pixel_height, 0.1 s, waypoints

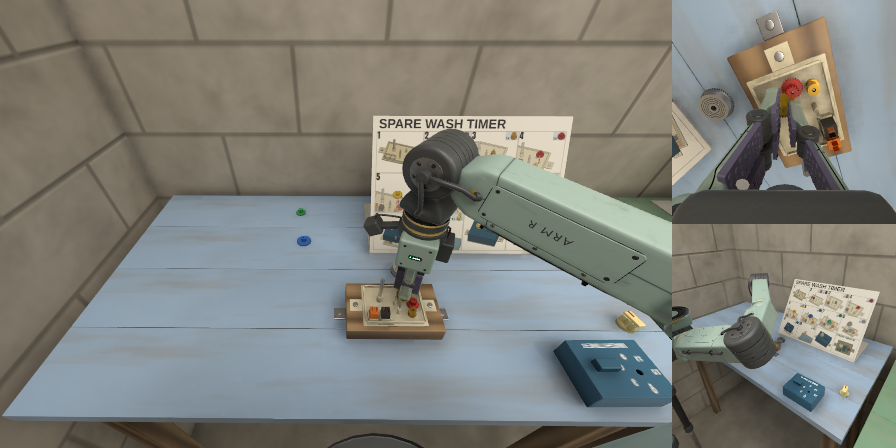R 125 411 303, 0 100 0, -36 0 -93, 7. Base. Camera 478, 0 65 76, 100 0 0

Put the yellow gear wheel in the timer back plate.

R405287067500500500506 B500500500
